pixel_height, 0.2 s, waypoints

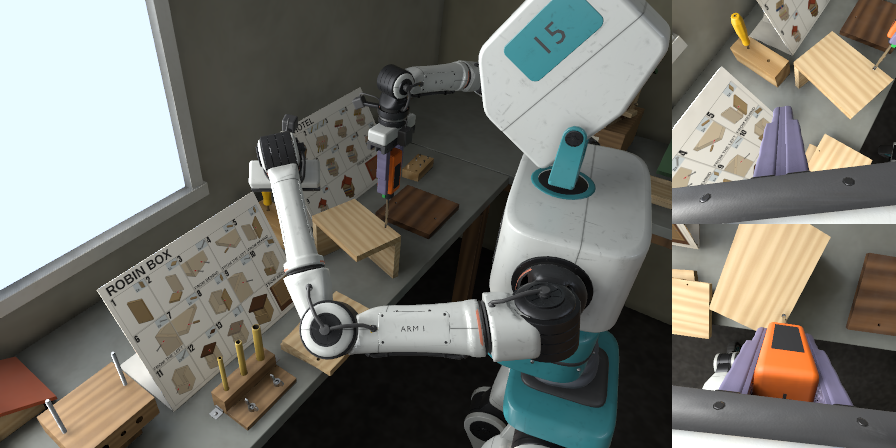R 119 715 1093, 0 100 0, 61 0 80, 42. L -101 649 940, -1 79 62, 100 0 1, 0. Base. Camera 985, -1 61 79, 100 1 0

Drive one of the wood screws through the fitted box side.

R388186260499501499490 L290198335500500500501 B500500500
